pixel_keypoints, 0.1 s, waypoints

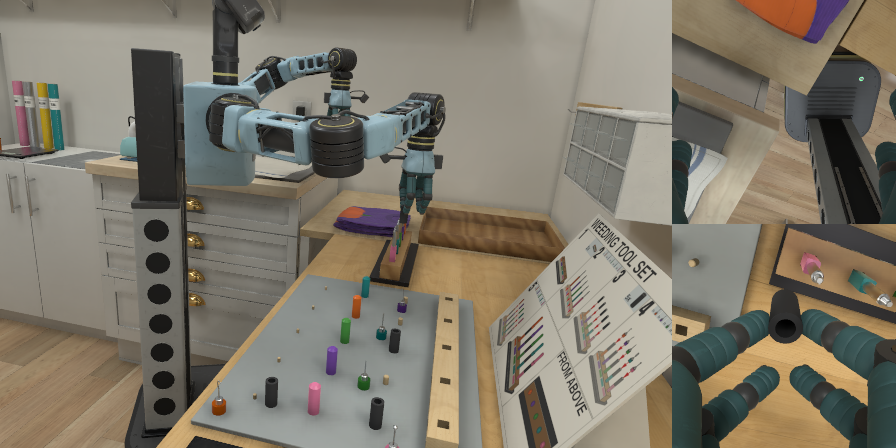R 177 -39 1088, -7 95 29, -7 -29 95, 13, tips 18 -14 131, 19 16 131, -19 11 130, -19 -11 130. L 5 -285 1492, -7 95 30, 21 30 -93, 112, tips 19 66 131, 19 -66 131, -19 -66 131, -19 66 131. Base. Camera 466, 6 -95 -29

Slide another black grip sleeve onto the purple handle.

R581388576576461581575459568t500503499i500496499m500500499r500501500 L503305500505368500496360500 B500500500
